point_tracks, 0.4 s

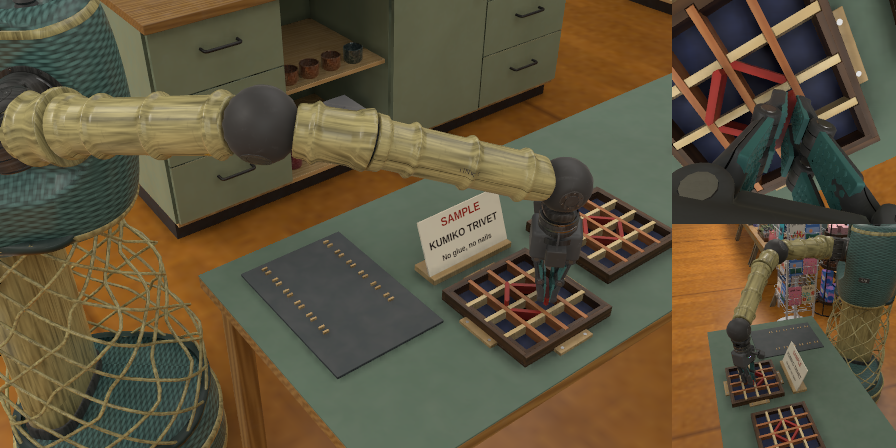R 373 108 1393, 6 74 67, 98 7 -17, 7. Base. Camera 982, -3 -80 -59
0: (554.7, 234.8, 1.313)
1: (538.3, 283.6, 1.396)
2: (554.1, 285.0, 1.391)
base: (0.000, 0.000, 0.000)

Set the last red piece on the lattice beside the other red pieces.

0: (554.4, 239.3, 1.317)
1: (540.1, 287.9, 1.399)
2: (551.9, 288.9, 1.395)
